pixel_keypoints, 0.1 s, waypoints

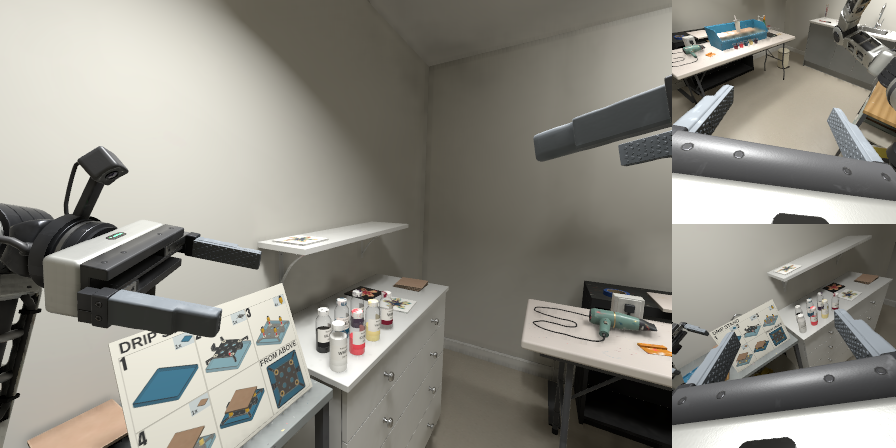R 216 -62 238, -38 9 92, 92 -5 39, 110. L -98 55 274, 98 20 5, 0 27 -96, 110. Base. Head 6 7. Camera 551, 0 -99 -11

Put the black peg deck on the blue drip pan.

R934250505 L267550504364650504415549503 B601508592
